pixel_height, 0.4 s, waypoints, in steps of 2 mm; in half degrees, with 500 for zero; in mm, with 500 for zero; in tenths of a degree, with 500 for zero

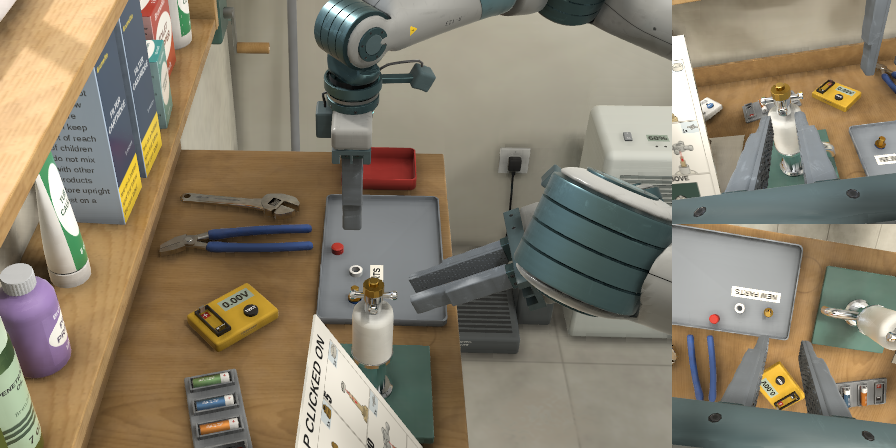R 15 735 948, 0 100 0, -4 0 -100, 36. L 96 745 799, -90 43 2, 2 0 100, 26. Base. Camera 1775, -1 62 78, 100 1 0

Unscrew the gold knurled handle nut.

R360222534500617500500 L421291515 B500500500
